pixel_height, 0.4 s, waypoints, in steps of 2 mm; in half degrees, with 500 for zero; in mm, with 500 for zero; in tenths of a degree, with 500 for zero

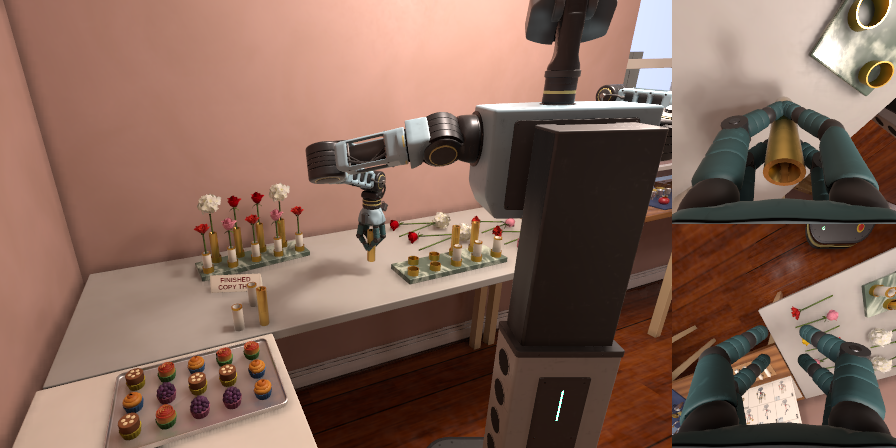R 866 306 1308, 0 100 0, -100 0 3, 32, tips 19 -24 131, 19 24 131, -19 24 131, -19 -24 131. L 103 536 1213, 0 100 0, 79 0 -61, 0, tips 20 2 130, 19 -4 131, -19 -3 130, -19 3 131. Base. Camera 1442, -1 35 94, 100 3 0

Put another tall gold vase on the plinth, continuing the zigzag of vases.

R597164568t500501500i500500500m500500500r500500500 L423234460500499500500t499493497i500512494m500511495r500489494 B500500500
